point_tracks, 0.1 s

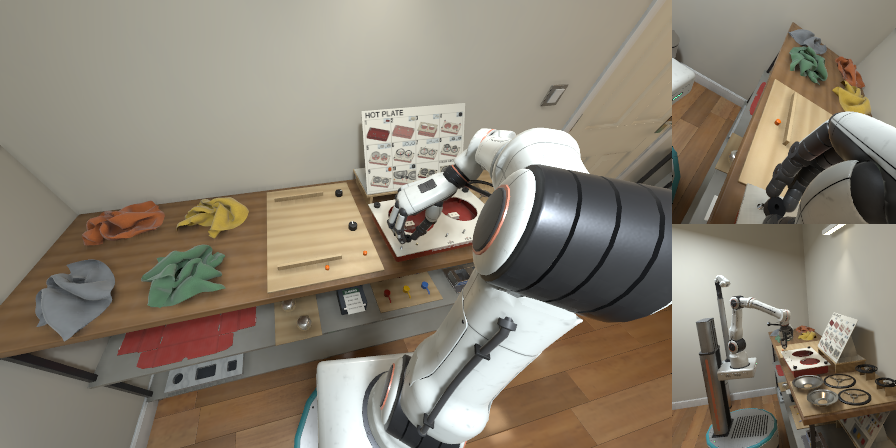R 216 33 669, 0 71 71, -100 3 -3, 14, tips 22 47 176, 34 85 178, 9 81 178, -15 61 80, -31 59 72. Base. Head -5 45. Camera 621, 0 -71 -71
0: (418.0, 203.3, 0.585)
1: (413.1, 234.0, 0.670)
2: (401.7, 234.4, 0.669)
3: (0.022, 0.047, 0.176)
4: (0.034, 0.085, 0.178)
5: (0.009, 0.081, 0.178)
6: (-0.015, 0.061, 0.080)
7: (-0.031, 0.059, 0.072)
base: (0.000, 0.000, 0.000)
head: (-0.087, 0.787)

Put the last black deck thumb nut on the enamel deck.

0: (413.9, 207.7, 0.590)
1: (407.3, 237.8, 0.674)
2: (400.8, 238.0, 0.674)
3: (0.022, 0.062, 0.171)
4: (0.032, 0.075, 0.175)
5: (0.008, 0.073, 0.174)
6: (-0.015, 0.061, 0.079)
7: (-0.031, 0.059, 0.073)
head: (-0.087, 0.784)
